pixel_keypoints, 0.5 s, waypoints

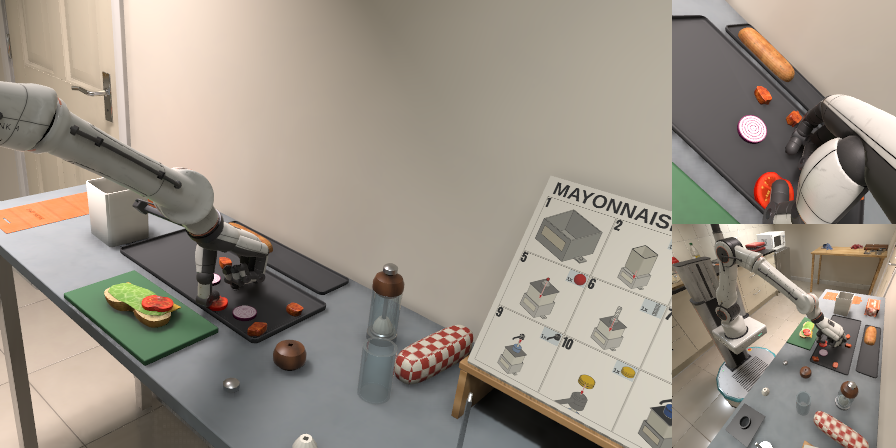R -218 143 1196, -8 92 39, 51 -30 80, 23, tips 23 36 153, 23 100 156, 9 61 103, -14 57 91, -30 55 81. Base. Camera 632, 8 -91 -40

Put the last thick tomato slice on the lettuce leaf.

R395522512387610511404594517t500490502i500501500m500501502r500500502l500500504 B500500500
